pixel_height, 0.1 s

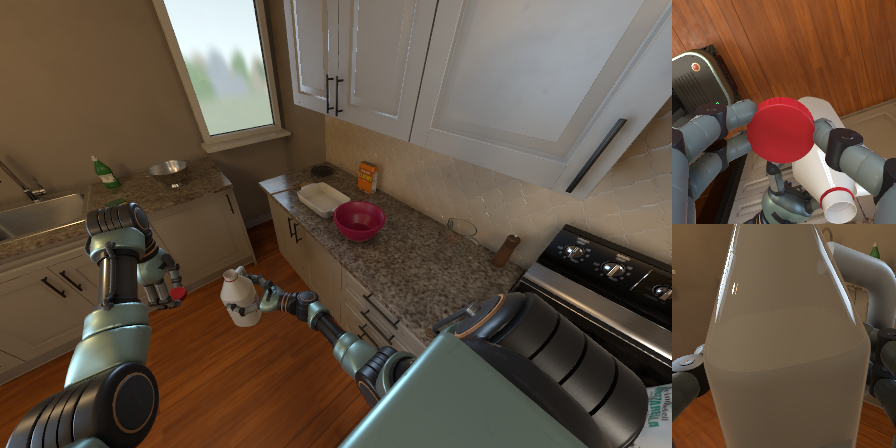R -316 641 430, -98 1 21, 21 1 98, 84, tips 0 -51 145, 12 50 147, -12 50 147. L -418 509 339, 0 100 0, -23 0 97, 35, tips 0 26 145, 12 -25 146, -12 -27 147. Camera 797, 0 63 78, 100 0 0

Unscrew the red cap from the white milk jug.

R251281171501515500485t500538493i500469496m500469496 L173292288501503500485t500468486i500525491m500530488
